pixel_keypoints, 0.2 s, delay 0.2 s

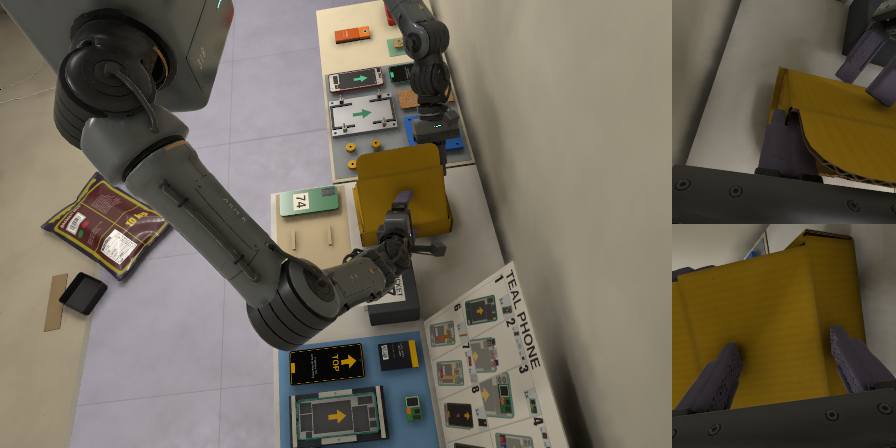R 165 -22 1145, 31 -46 83, 17 89 42, 86. L 239 -124 1156, 17 92 35, -98 18 1, 2. Base. Camera 1868, -13 -51 -85

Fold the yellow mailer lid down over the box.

R560522501568454502573513499 L596340499594419499609414499 B500500500
